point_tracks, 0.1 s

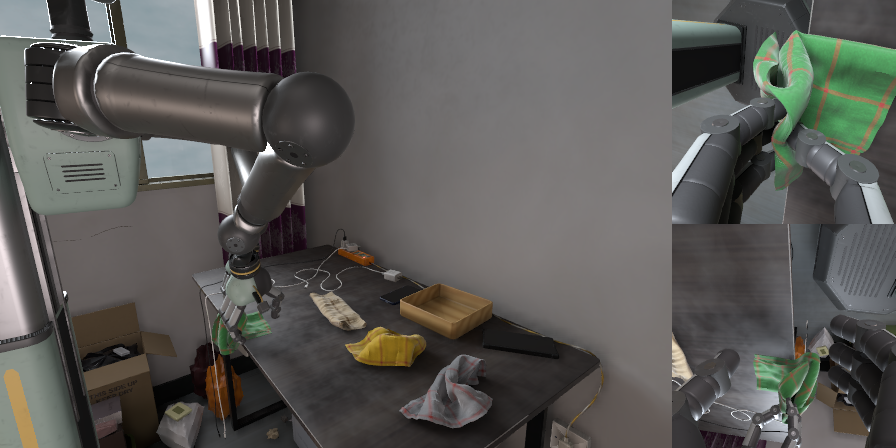R -176 215 810, 2 84 54, -82 32 -47, 71, tips 0 -45 145, 23 44 147, 0 44 146, -23 44 147. L -276 223 1011, -23 97 5, 80 16 57, 0, tips 0 9 146, 23 1 146, 0 -8 149, -23 1 146. Base. Camera 1255, -4 -97 -23
0: (247.2, 279.2, 0.745)
1: (273.8, 311.5, 0.831)
2: (235.7, 330.1, 0.788)
3: (0.000, -0.045, 0.145)
4: (0.023, 0.044, 0.147)
5: (0.000, 0.044, 0.146)
6: (-0.023, 0.044, 0.147)
10: (243.8, 261.9, 1.005)
11: (237.9, 304.2, 1.017)
12: (230.9, 304.0, 1.005)
13: (0.000, 0.009, 0.146)
14: (0.023, 0.001, 0.146)
15: (0.000, -0.008, 0.149)
16: (-0.023, 0.001, 0.146)
base: (0.000, 0.000, 0.000)

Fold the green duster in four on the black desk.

0: (247.1, 279.3, 0.745)
1: (273.9, 311.5, 0.832)
2: (235.4, 330.2, 0.788)
3: (0.000, -0.046, 0.145)
10: (250.7, 263.3, 1.016)
11: (243.1, 305.2, 1.025)
12: (236.3, 304.7, 1.014)
13: (0.000, 0.000, 0.143)
15: (0.000, 0.001, 0.146)
16: (-0.023, 0.000, 0.147)
